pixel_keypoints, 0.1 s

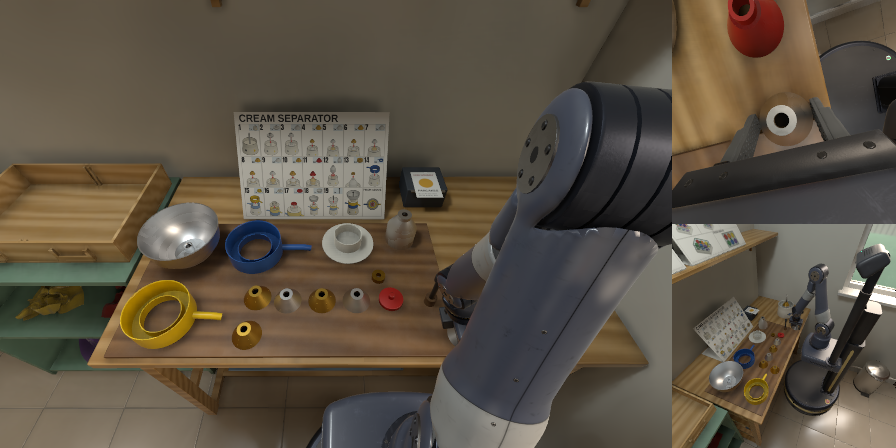R 281 241 675, 30 64 71, 0 74 -67, 65. Base. Head 0 48. Camera 680, 0 -67 -74

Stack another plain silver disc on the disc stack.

R626626501621637497632689504 E500500
